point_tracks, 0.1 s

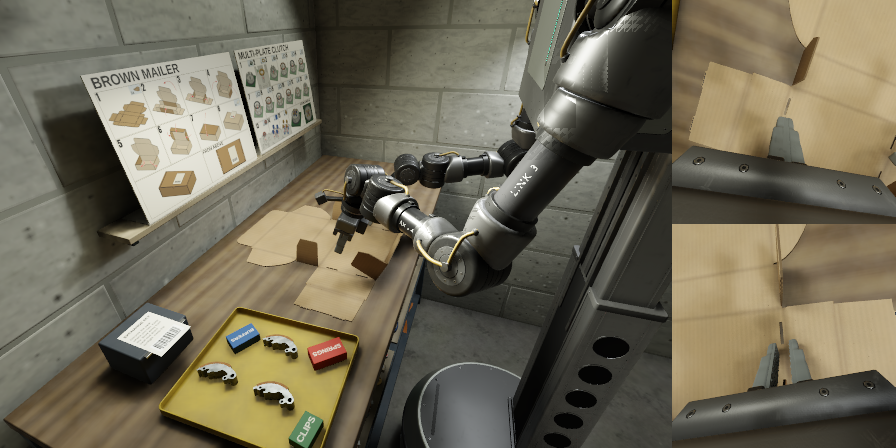R 113 -14 1124, -44 69 57, 28 -50 82, 16. L 9 62 901, -27 77 58, 30 -50 81, 0. Base. Camera 604, -3 -85 -52
0: (389.5, 191.1, 1.055)
1: (368.6, 221.3, 1.109)
2: (370.9, 216.0, 1.139)
10: (352.2, 210.3, 0.832)
11: (339.6, 244.8, 0.909)
12: (337.4, 249.1, 0.893)
base: (0.000, 0.000, 0.000)

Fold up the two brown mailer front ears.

0: (389.3, 196.7, 1.062)
1: (367.6, 224.0, 1.123)
2: (368.9, 220.9, 1.140)
10: (352.3, 210.0, 0.832)
11: (339.8, 244.6, 0.909)
12: (337.5, 248.9, 0.893)
